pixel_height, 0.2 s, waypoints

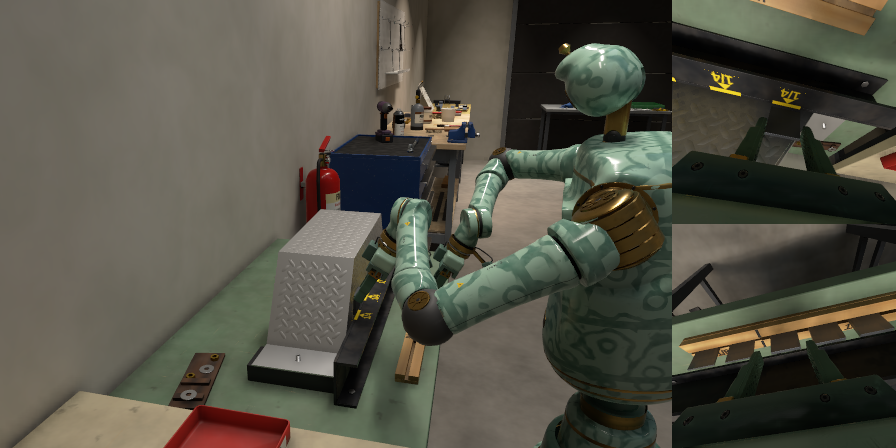R 252 585 1264, -44 89 11, -24 0 -97, 60. L 58 507 1081, -47 87 12, -24 0 -97, 47. Base. Camera 667, 0 31 95, 100 0 0

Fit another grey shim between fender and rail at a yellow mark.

R427295058500501502500 L357298140500500500490 B500500500
